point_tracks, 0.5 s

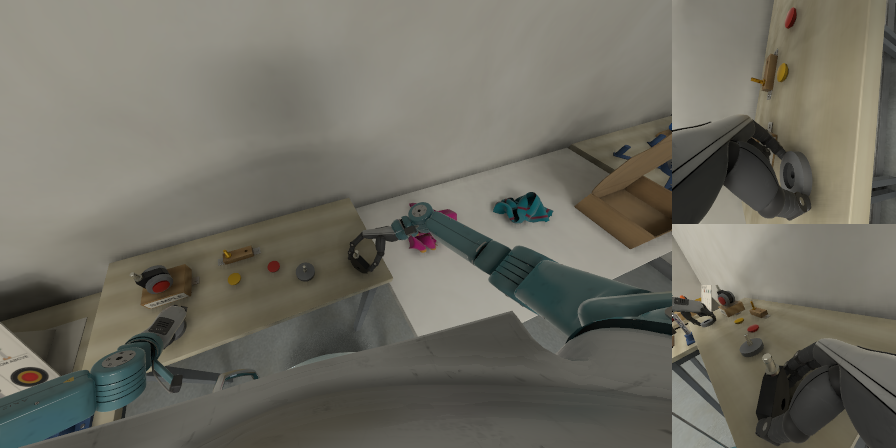R 77 114 685, -42 90 8, -78 -40 48, 56, tips 16 10 124, 22 82 126, 4 80 126. L -426 271 587, -47 47 75, -14 80 -59, 34, tips 15 -12 124, 15 -77 125, 6 -44 65. Base. Camera 651, 0 -59 -80
0: (377.3, 224.9, 0.676)
1: (370.9, 266.5, 0.667)
2: (350.2, 254.5, 0.704)
3: (0.016, 0.010, 0.124)
4: (0.022, 0.082, 0.126)
5: (0.004, 0.080, 0.126)
10: (168.8, 319.8, 0.498)
11: (166.4, 337.6, 0.571)
12: (178.1, 315.7, 0.603)
13: (0.015, -0.012, 0.124)
14: (0.015, -0.077, 0.125)
15: (0.006, -0.044, 0.065)
base: (0.000, 0.000, 0.000)

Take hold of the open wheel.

0: (377.0, 221.5, 0.656)
1: (375.7, 265.9, 0.656)
2: (348.0, 249.9, 0.703)
3: (0.015, -0.001, 0.124)
4: (0.022, 0.093, 0.126)
5: (0.004, 0.095, 0.126)
10: (168.8, 319.8, 0.498)
11: (168.1, 334.5, 0.576)
12: (176.6, 318.6, 0.599)
13: (0.016, -0.030, 0.122)
14: (0.017, -0.059, 0.122)
15: (0.006, -0.044, 0.064)
